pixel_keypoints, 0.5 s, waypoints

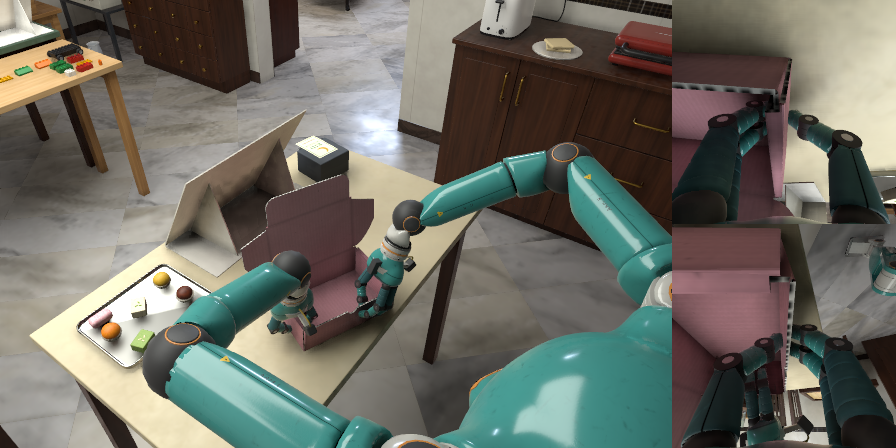R 63 185 1097, -36 84 40, 57 54 -62, 0, tips 0 -7 144, 12 7 146, -12 6 146. L -93 221 1091, -5 59 81, -87 38 -33, 4, tips 0 11 142, 12 -10 145, -12 -11 144. Base. Camera 897, 1 -77 -64

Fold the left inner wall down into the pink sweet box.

R549558500524621500530629500t500528482i500477488m500475485 L457616508454657508461652506t500490496i500507498m500503500 B500500500
